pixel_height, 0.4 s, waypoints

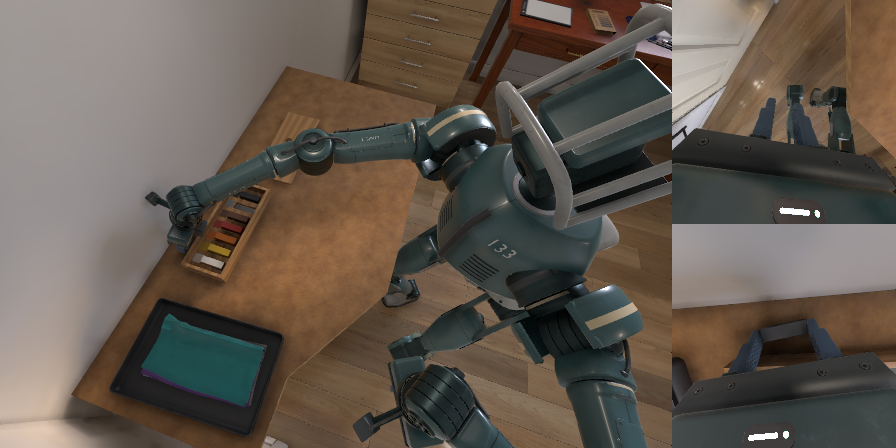R -364 787 379, -33 94 7, 18 -1 98, 62. L 140 627 -3, 0 100 0, -16 0 99, 24. Base. Camera 808, 4 88 48, 100 -5 0

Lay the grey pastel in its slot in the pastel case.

R187236021500500501494 B500500500
